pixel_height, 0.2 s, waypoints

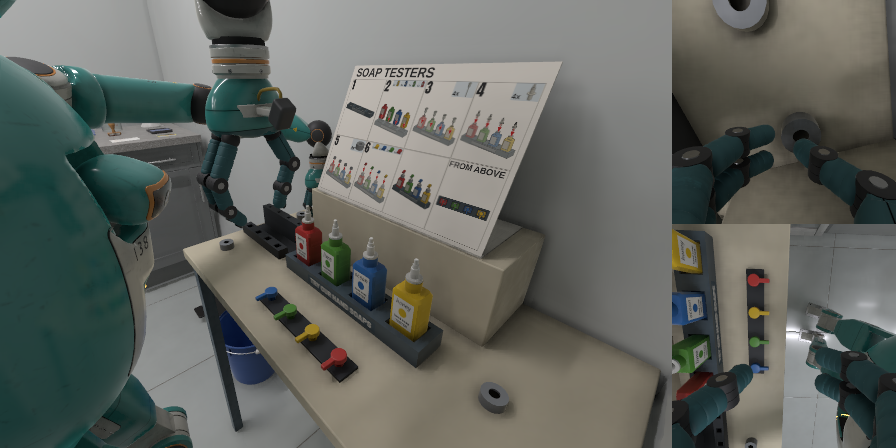R -101 153 366, -1 100 0, -70 -1 -72, 49, tips 0 -33 145, 12 32 147, -12 32 146. L -40 383 824, 3 100 -8, 93 0 36, 14, tips 0 16 146, 12 -15 146, -12 -15 146. Base. Camera 427, 0 44 90, 100 0 0

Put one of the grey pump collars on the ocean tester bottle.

R257203275500499500501t500500500i500500500m500500500 L322219036500500500501t500500500i500500501m500500500 B500500500
